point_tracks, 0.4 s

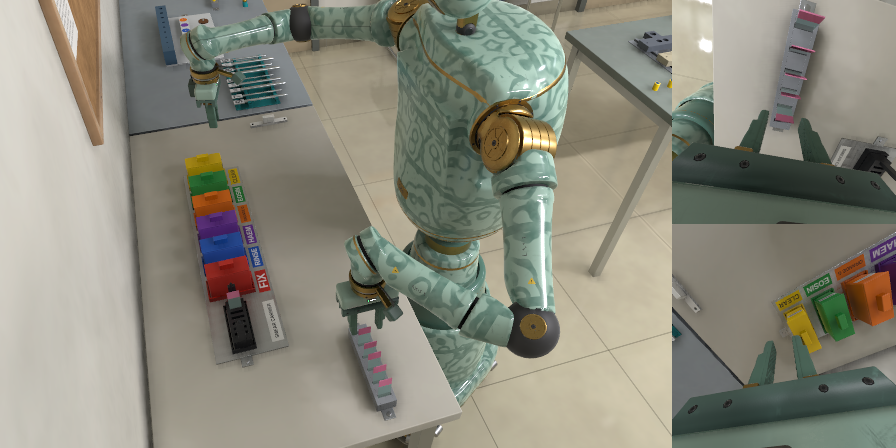R -317 -271 1476, 0 70 71, 4 71 -70, 24. L 60 201 1134, 1 73 69, -96 20 -20, 42. Base. Camera 1039, 0 -70 -71
0: (205.4, 77.6, 1.390)
1: (213.8, 113.7, 1.491)
2: (211.9, 123.5, 1.460)
10: (366.7, 284.5, 1.052)
11: (350.1, 327.5, 1.128)
12: (379.7, 320.1, 1.140)
base: (0.000, 0.000, 0.000)

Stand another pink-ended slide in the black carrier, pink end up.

0: (205.4, 77.6, 1.390)
1: (213.8, 113.6, 1.491)
2: (211.9, 123.5, 1.460)
10: (366.3, 289.6, 1.062)
11: (354.7, 330.7, 1.140)
12: (374.6, 325.7, 1.148)
